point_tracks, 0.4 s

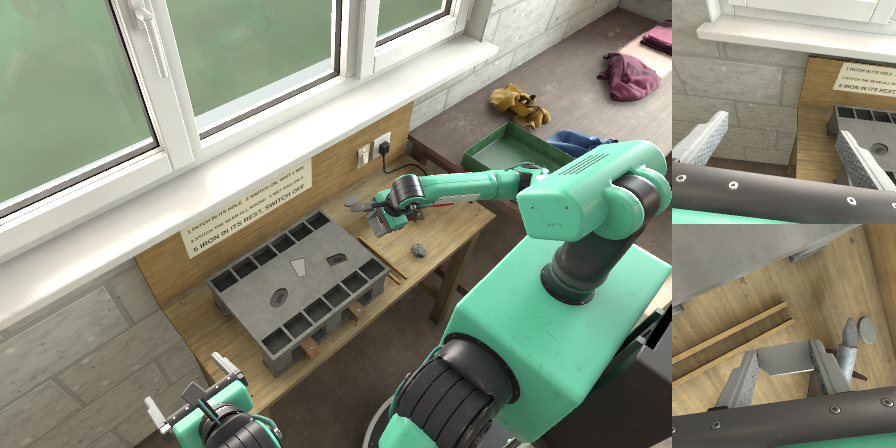R 119 3 1364, -33 42 85, -42 -87 26, 53. L -246 259 753, -64 -23 74, 74 -45 50, 110. Base. Camera 1155, 3 -65 -76
0: (392.5, 206.1, 1.262)
1: (380.4, 234.8, 1.354)
2: (369.6, 213.5, 1.373)
10: (217.8, 420.7, 0.664)
11: (219.5, 357.4, 0.785)
12: (147.7, 406.5, 0.720)
base: (0.000, 0.000, 0.000)

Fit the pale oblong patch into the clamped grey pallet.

0: (385.7, 204.9, 1.238)
1: (376.6, 233.3, 1.333)
2: (360.6, 216.0, 1.343)
10: (217.8, 420.7, 0.664)
11: (219.5, 357.4, 0.785)
12: (147.7, 406.4, 0.720)
